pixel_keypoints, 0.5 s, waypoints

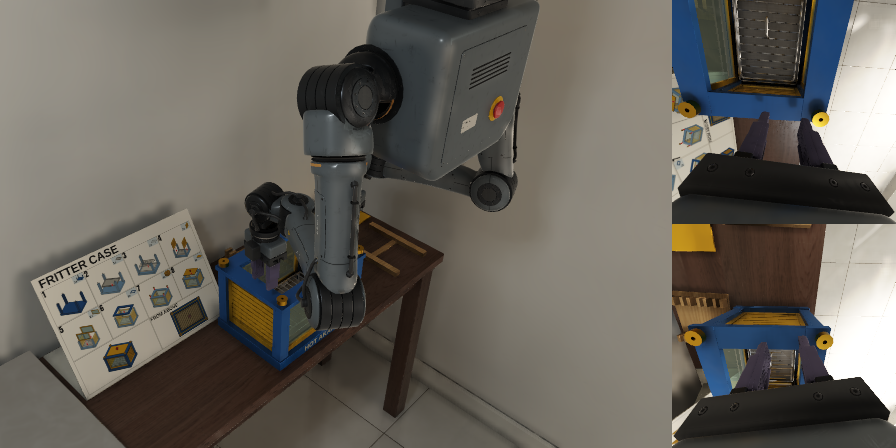R 14 12 1656, -8 82 57, 87 33 -36, 41. L -164 125 1471, -7 82 57, 68 46 -58, 41. Base. Camera 1195, 7 -82 -57

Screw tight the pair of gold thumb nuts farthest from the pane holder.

R514452494499514481522508506 L436523492448587506422585480 B500500500
